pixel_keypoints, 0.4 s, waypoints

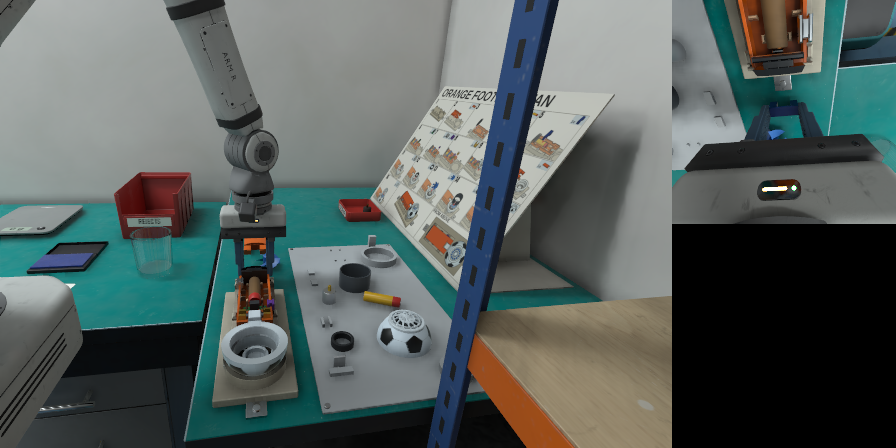R -151 85 693, -5 93 36, -98 3 -21, 40. Base. Camera 359, 5 -93 -36

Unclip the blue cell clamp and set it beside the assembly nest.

R417476499439564501399567497 B500500500
